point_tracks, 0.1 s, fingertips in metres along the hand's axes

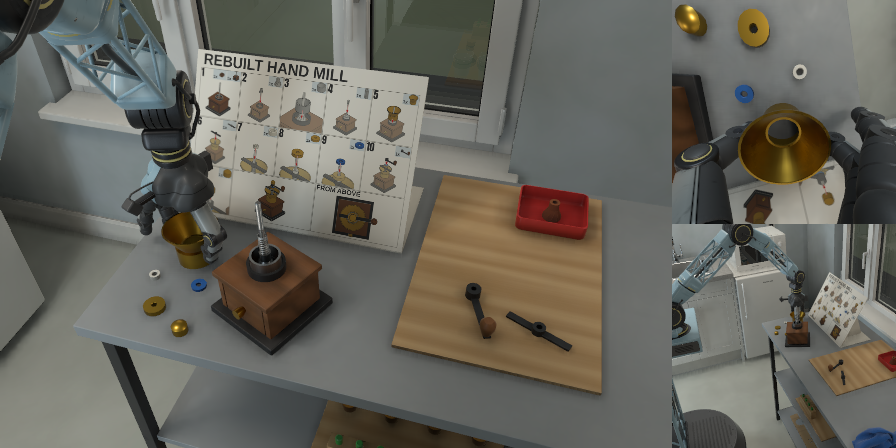R -247 29 1085, 3 75 67, -75 -42 50, 60, tips 0 -44 175, 30 96 176, 0 39 171, -30 97 175. Base. Camera 769, -3 -75 -66
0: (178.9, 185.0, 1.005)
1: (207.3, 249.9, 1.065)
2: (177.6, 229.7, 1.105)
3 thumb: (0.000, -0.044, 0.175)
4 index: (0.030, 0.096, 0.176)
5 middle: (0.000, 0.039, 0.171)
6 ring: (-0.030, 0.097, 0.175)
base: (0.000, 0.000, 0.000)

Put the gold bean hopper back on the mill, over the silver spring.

0: (178.2, 182.9, 1.003)
1: (204.0, 246.3, 1.066)
2: (179.9, 229.9, 1.099)
3 thumb: (0.000, -0.039, 0.174)
4 index: (0.030, 0.094, 0.177)
5 middle: (0.000, 0.027, 0.168)
6 ring: (-0.030, 0.094, 0.177)
